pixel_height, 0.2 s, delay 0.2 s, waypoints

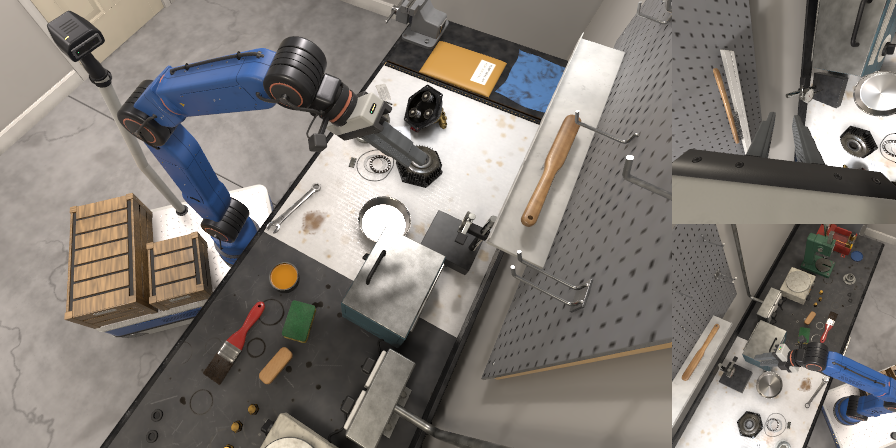R 128 625 437, 77 61 -19, -49 75 44, 31. Camera 1025, -3 90 43, 100 3 0

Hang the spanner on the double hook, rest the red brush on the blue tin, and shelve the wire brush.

R364169343520497516503
